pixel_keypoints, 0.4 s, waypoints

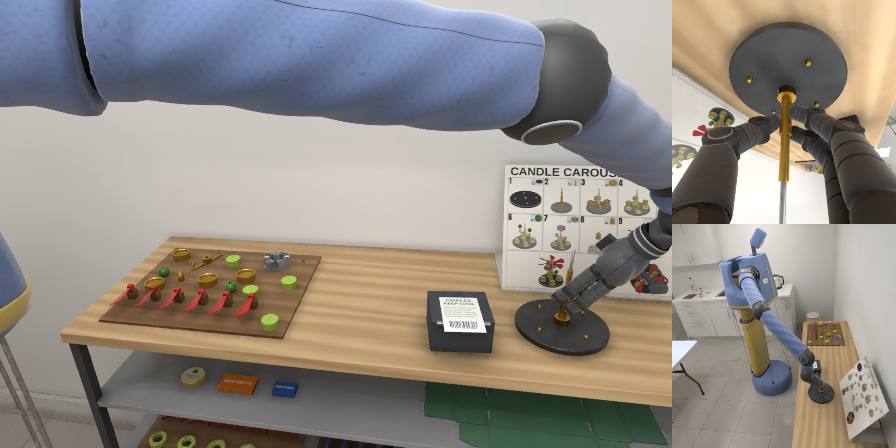R 469 145 975, -38 60 71, -68 33 -65, 9, tips 0 -16 177, 15 15 178, -15 15 178. Base. Camera 638, -5 -91 -41

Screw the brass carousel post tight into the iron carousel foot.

R772566486733606493727612503t500519491i500486494m500487494 B500500500
